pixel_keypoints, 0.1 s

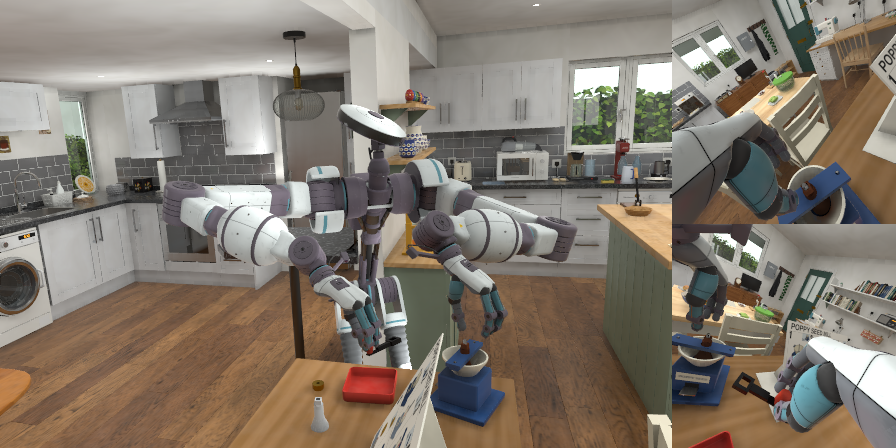R 70 272 1134, 31 95 6, 47 -10 -88, 11, tips 22 42 153, 34 75 154, 8 73 154. L 331 244 1160, 7 99 12, -73 -3 69, 45, tips 21 -25 153, 33 -91 155, 9 -90 154. Base. Camera 691, -5 -98 -20

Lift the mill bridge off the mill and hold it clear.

R498616509508686508512689516t501514496i499493498m500494497 L628582492614650499643659499t500500499i500500499m500500500 B500500500
